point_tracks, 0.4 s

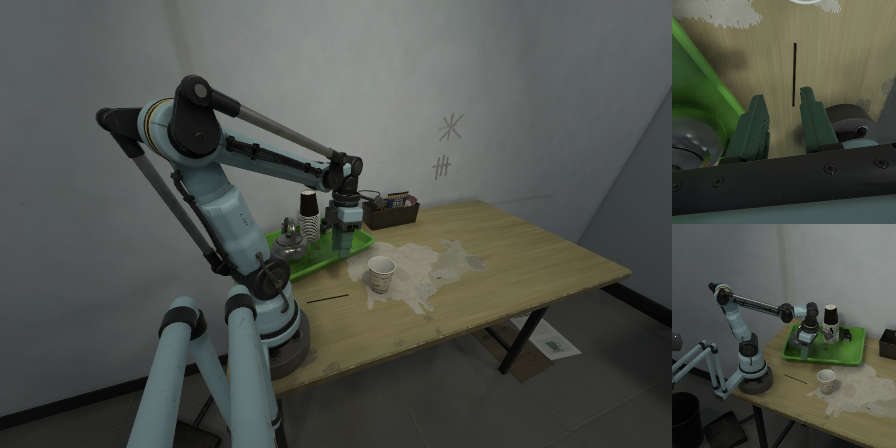R 13 66 614, -8 93 35, 40 35 -84, 32. Camera 1243, 0 -87 -49
0: (344.3, 204.3, 0.572)
1: (335.7, 244.1, 0.636)
2: (344.1, 253.0, 0.592)

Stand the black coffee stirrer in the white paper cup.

0: (355.6, 244.6, 0.576)
1: (342.4, 275.9, 0.650)
2: (347.9, 289.3, 0.606)
